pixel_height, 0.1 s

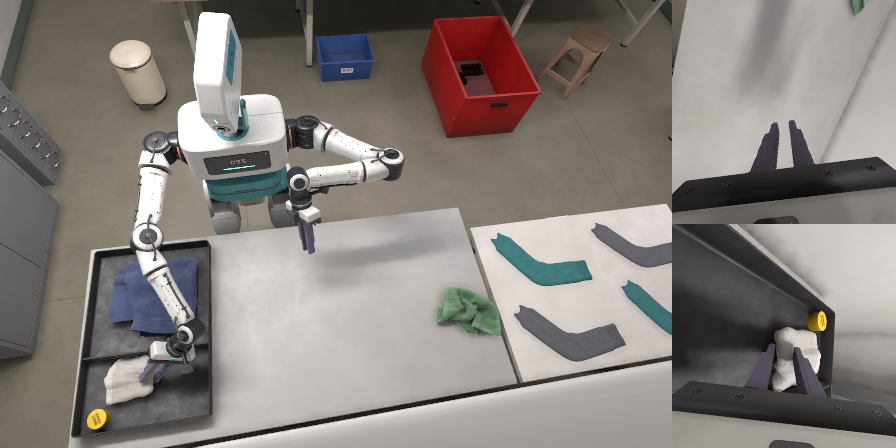R -500 1386 137, -60 67 -43, -72 -69 -6, 33. L -10 1239 535, 15 85 -51, 59 -49 -64, 19. Base. Camera 1429, 6 89 45, 100 -7 0

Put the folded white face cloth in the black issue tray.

R151376047500500500497 L308247190 B500500500
